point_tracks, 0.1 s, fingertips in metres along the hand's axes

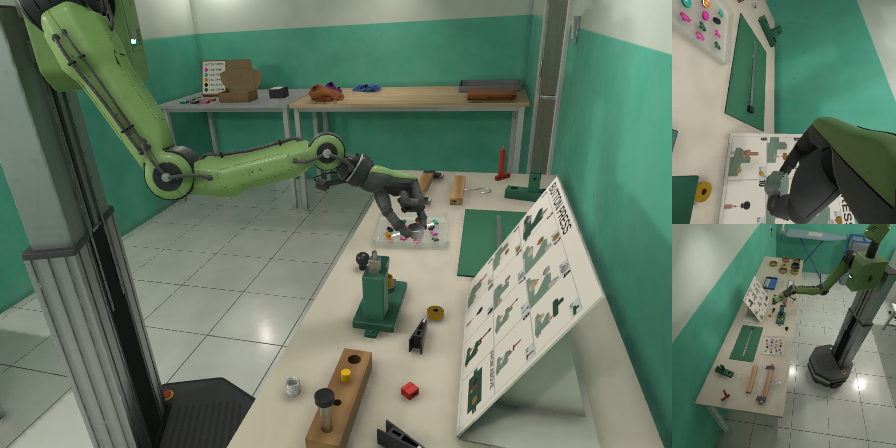R 151 5 910, 45 88 -15, 82 -34 46, 14, tips 16 26 124, 15 67 125, 6 44 63, -10 43 56. Base. Camera 574, -6 -91 -41
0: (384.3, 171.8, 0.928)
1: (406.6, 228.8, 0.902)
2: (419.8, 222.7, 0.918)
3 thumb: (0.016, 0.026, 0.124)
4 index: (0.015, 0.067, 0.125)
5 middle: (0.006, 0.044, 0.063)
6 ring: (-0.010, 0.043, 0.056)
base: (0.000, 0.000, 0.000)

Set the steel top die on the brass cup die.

0: (382.7, 165.3, 0.975)
1: (405.4, 218.9, 0.958)
2: (412.2, 215.8, 0.969)
3 thumb: (0.016, 0.040, 0.120)
4 index: (0.017, 0.054, 0.122)
5 middle: (0.007, 0.045, 0.063)
